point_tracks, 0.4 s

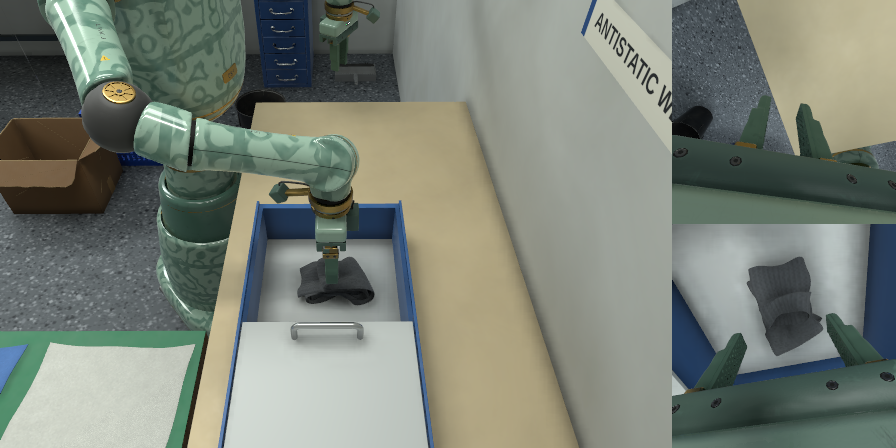R -7 55 890, 1 69 72, -1 -72 69, 88. L 8 -411 1291, 0 69 72, -50 62 -60, 30. Base. Camera 774, -1 -70 -72
0: (329.8, 204.9, 0.803)
1: (330.9, 278.7, 0.852)
2: (330.8, 231.6, 0.927)
10: (338.3, 14.8, 1.204)
11: (333.2, 65.7, 1.276)
12: (342.9, 57.3, 1.306)
base: (0.000, 0.000, 0.000)

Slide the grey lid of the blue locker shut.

0: (320.5, 185.8, 0.726)
1: (328.2, 268.1, 0.774)
2: (328.3, 217.7, 0.849)
10: (338.2, 14.8, 1.204)
11: (333.2, 65.7, 1.276)
12: (342.8, 57.2, 1.306)
